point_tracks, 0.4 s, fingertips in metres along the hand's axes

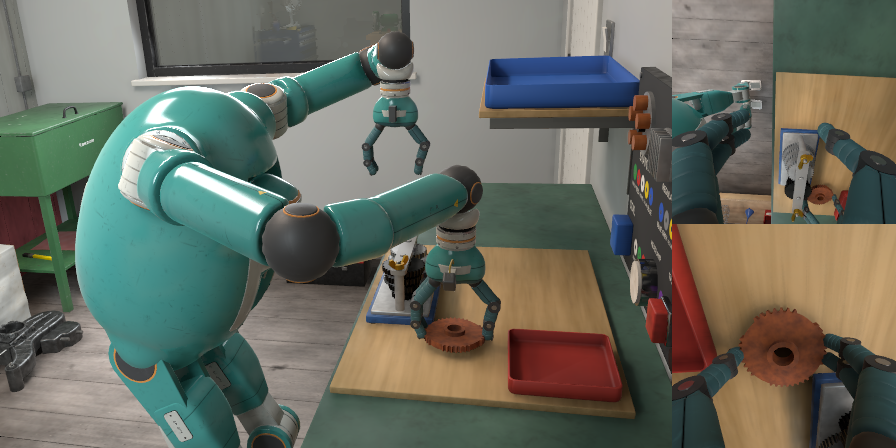R 189 168 1081, 4 94 35, -97 -4 23, 86, tips 0 -53 145, 12 50 146, -12 50 146. L 123 -118 1392, 4 94 35, 97 5 -23, 75, tips 0 47 145, 12 -46 147, -12 -46 147. Base. Camera 573, -6 -94 -34
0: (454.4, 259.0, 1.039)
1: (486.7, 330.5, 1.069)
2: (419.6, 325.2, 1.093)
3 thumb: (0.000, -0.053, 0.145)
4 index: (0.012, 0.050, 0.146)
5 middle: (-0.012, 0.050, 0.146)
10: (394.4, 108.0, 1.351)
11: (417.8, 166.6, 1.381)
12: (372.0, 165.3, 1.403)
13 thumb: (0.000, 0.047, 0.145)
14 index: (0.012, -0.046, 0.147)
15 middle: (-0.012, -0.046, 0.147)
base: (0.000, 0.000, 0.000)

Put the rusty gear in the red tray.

0: (468.4, 211.2, 0.998)
1: (497.0, 287.7, 1.025)
2: (437.2, 281.6, 1.055)
3 thumb: (0.000, -0.012, 0.138)
4 index: (0.012, 0.018, 0.143)
5 middle: (-0.012, 0.020, 0.143)
10: (394.0, 107.8, 1.351)
11: (417.4, 166.4, 1.382)
12: (371.6, 165.1, 1.404)
13 thumb: (0.000, 0.046, 0.146)
